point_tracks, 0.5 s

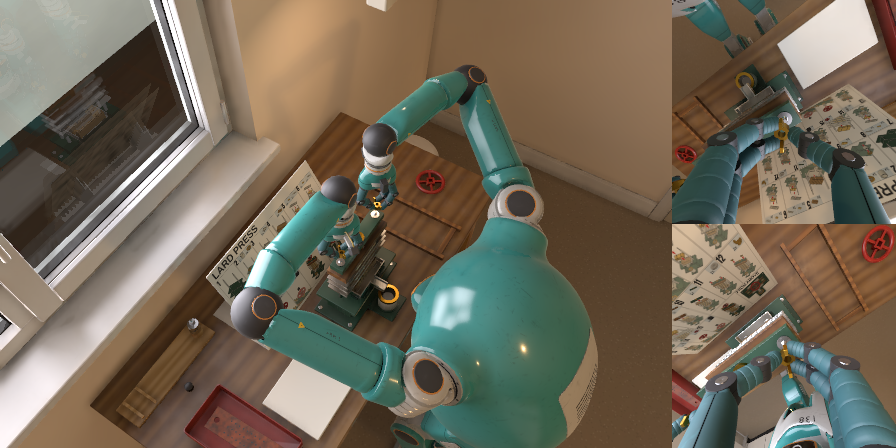R 97 -50 1462, 2 55 83, 92 -33 19, 5, tips 0 -10 145, 12 10 146, -12 13 146. L 11 65 1388, 2 54 84, -93 32 -18, 6, tips 0 12 145, 12 -11 146, -12 -10 146. Base. Camera 1511, -1 -55 -84
0: (376.4, 172.3, 1.362)
1: (370.0, 204.2, 1.460)
2: (379.1, 200.9, 1.465)
3: (0.000, -0.010, 0.145)
4: (0.012, 0.010, 0.146)
5: (-0.012, 0.013, 0.146)
10: (338.8, 223.2, 1.287)
11: (334.5, 252.7, 1.386)
12: (344.6, 249.1, 1.390)
13: (0.000, 0.012, 0.145)
14: (0.012, -0.011, 0.146)
15: (-0.012, -0.010, 0.146)
base: (0.000, 0.000, 0.000)

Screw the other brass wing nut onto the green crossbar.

0: (371.5, 177.7, 1.381)
1: (368.8, 209.0, 1.479)
2: (376.1, 206.1, 1.482)
3: (0.000, 0.006, 0.137)
4: (0.012, -0.002, 0.141)
5: (-0.012, -0.003, 0.139)
10: (335.4, 228.4, 1.306)
11: (334.3, 257.2, 1.404)
12: (342.2, 254.2, 1.407)
13: (0.000, 0.001, 0.140)
14: (0.012, 0.000, 0.141)
15: (-0.012, -0.001, 0.143)
